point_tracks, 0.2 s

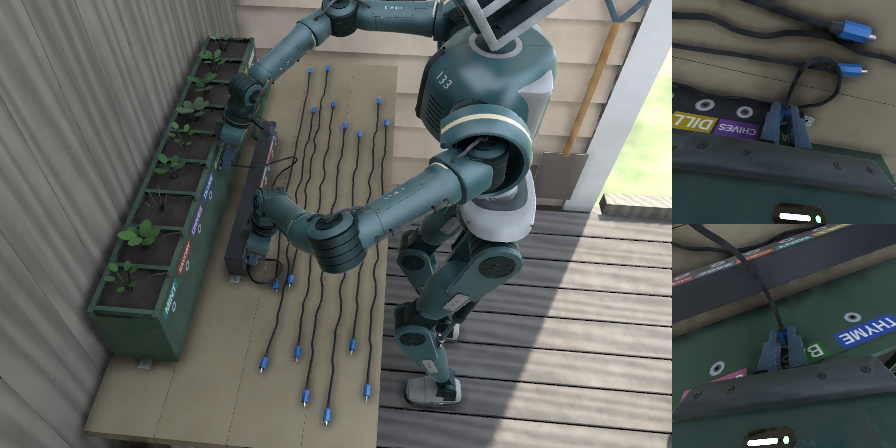R -271 -153 1454, -31 74 60, -10 60 -79, 11. L -196 78 1389, -28 60 75, -11 75 -65, 12. Base. Camera 1961, -1 -65 -76
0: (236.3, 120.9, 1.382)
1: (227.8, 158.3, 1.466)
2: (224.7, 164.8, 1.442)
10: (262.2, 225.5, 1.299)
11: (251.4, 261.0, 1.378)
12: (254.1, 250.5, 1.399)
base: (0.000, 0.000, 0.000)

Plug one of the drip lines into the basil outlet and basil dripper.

0: (236.6, 120.7, 1.381)
1: (229.3, 156.7, 1.472)
2: (224.6, 166.4, 1.435)
10: (263.1, 225.5, 1.299)
11: (251.6, 263.4, 1.374)
12: (255.5, 248.2, 1.403)
